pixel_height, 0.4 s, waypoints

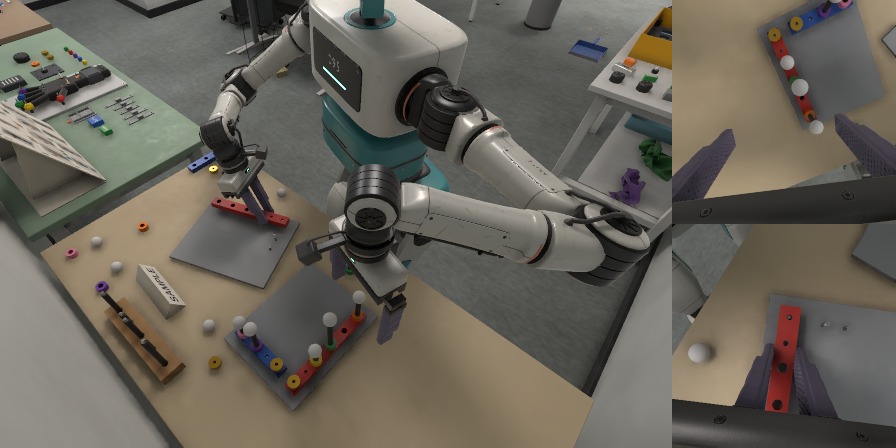R -188 763 659, 29 95 -10, -35 0 -94, 26. L 42 576 301, 0 100 0, -52 0 85, 128. Base. Camera 804, 0 77 63, 100 0 0

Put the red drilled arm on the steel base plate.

R265217026500500500475 L359301228 B500500500
